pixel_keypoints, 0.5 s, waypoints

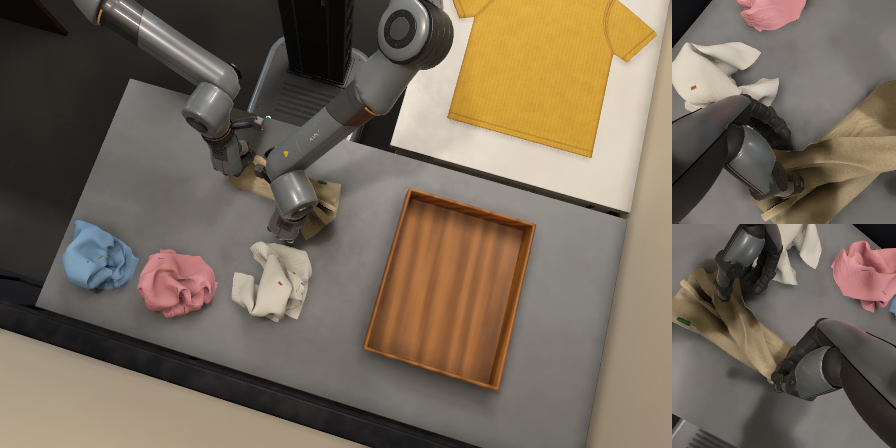R -197 -159 1124, 26 -26 93, -23 92 33, 0, tips 15 41 124, 24 48 124, 6 52 126, -13 48 121. L -104 -32 1144, 17 -30 94, 45 -82 -35, 50, tips 17 -14 124, 27 -80 125, 6 -80 125, -16 -80 121. Base. Camera 1165, 0 -20 -98

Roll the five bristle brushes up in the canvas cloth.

R388411492413392492412405492t505530486i499484492m500491495r500500500 L425502505460465496442497504t500500500i500500500m500499500r500500500 B500500500
